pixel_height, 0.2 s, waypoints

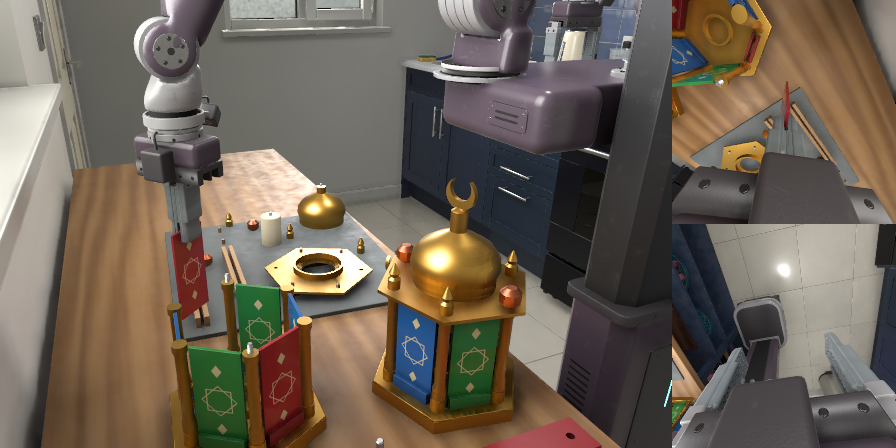R 506 136 1222, 0 100 0, 92 0 39, 94. L -193 278 641, -1 100 1, -90 -1 44, 3. Base. Camera 464, 0 39 92, 100 0 0

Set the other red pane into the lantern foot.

R568062328 L190262176498529499498 B500500500
